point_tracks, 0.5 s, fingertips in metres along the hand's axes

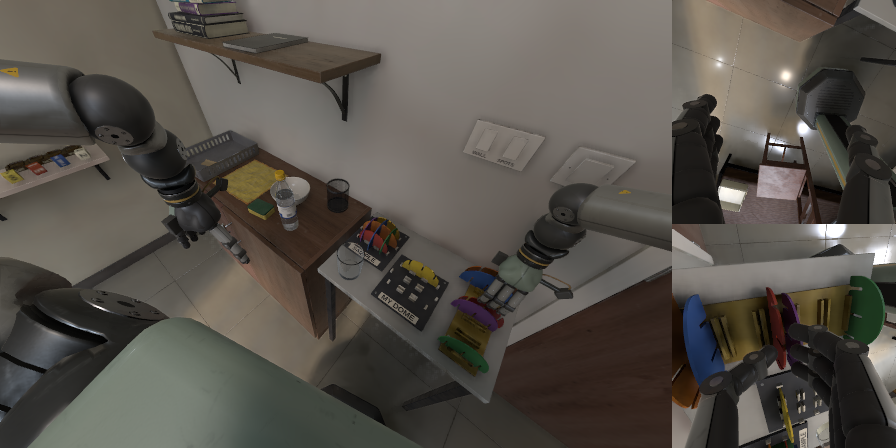R 413 201 590, -19 81 56, -64 33 -70, 12, tips 0 -16 145, 23 14 146, 0 14 146, -23 14 146. L -271 51 509, 0 68 73, 91 30 -28, 126, tips 0 76 145, 23 -74 147, 0 -74 147, -23 -74 147. Base. Camera 1462, 0 -68 -74
0: (521.4, 267.6, 0.523)
1: (492.5, 295.9, 0.601)
2: (490.7, 302.8, 0.579)
3 thumb: (0.000, -0.016, 0.145)
4 index: (0.023, 0.014, 0.146)
5 middle: (0.000, 0.014, 0.146)
6 ring: (-0.023, 0.014, 0.146)
10: (190.9, 206.9, 0.421)
11: (241.6, 256.3, 0.489)
12: (192.2, 235.4, 0.530)
13 thumb: (0.000, 0.076, 0.145)
14 index: (0.023, -0.074, 0.147)
15 middle: (0.000, -0.074, 0.147)
16 ring: (-0.023, -0.074, 0.147)
base: (0.000, 0.000, 0.000)

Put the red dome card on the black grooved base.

0: (518.3, 269.2, 0.537)
1: (490.5, 296.6, 0.615)
2: (488.6, 303.5, 0.593)
10: (190.8, 206.9, 0.421)
11: (241.5, 256.4, 0.489)
12: (192.2, 235.5, 0.529)
